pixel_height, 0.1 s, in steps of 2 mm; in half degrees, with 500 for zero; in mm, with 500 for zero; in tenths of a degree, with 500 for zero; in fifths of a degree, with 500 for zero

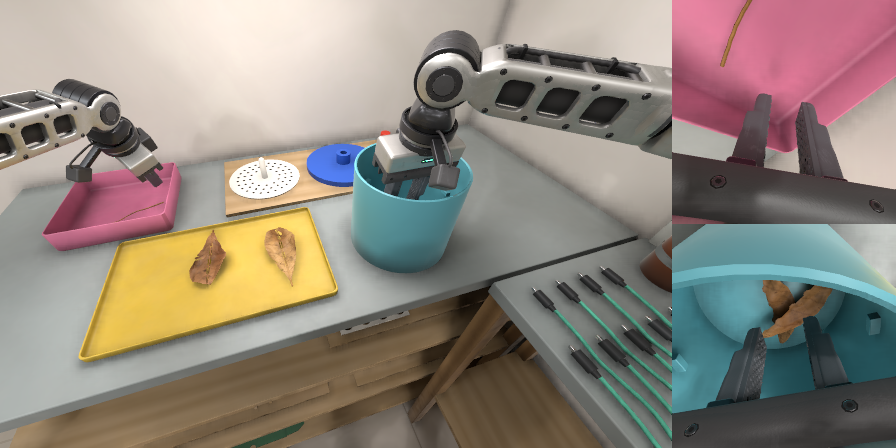R 109 289 362, -5 98 17, -96 0 -29, 32. L -405 338 510, -18 88 44, -75 -41 52, 22. Base. Head -10 43. Camera 1250, 0 69 73, 100 0 0

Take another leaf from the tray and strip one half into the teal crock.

R401195486 L147172461 B500500500
